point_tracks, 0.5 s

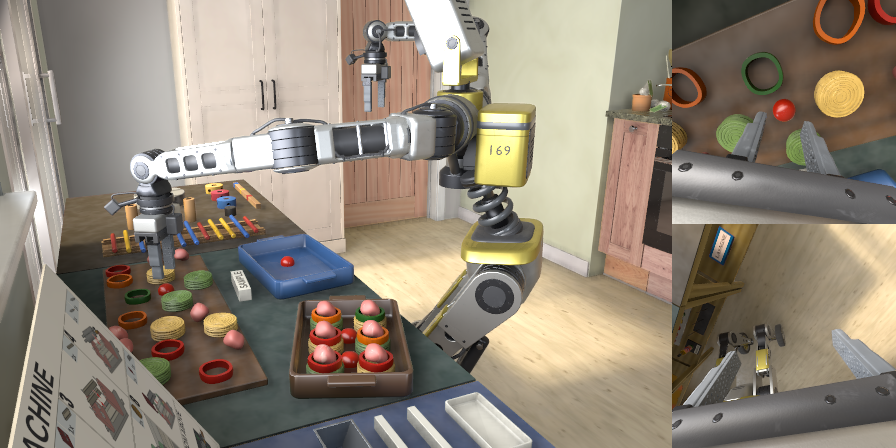R 116 -353 1737, 2 95 30, 38 -29 88, 110. L -348 89 1180, 2 95 31, 16 -31 94, 42. Base. Camera 502, -2 -95 -30
0: (374.0, 62.6, 1.701)
1: (366.6, 106.8, 1.680)
2: (380.8, 102.1, 1.794)
10: (156.0, 210.0, 1.143)
11: (169.6, 261.3, 1.209)
12: (156.0, 272.9, 1.150)
base: (0.000, 0.000, 0.000)

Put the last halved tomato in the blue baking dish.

10: (158.5, 228.9, 1.156)
11: (170.6, 279.6, 1.218)
12: (159.2, 290.0, 1.168)
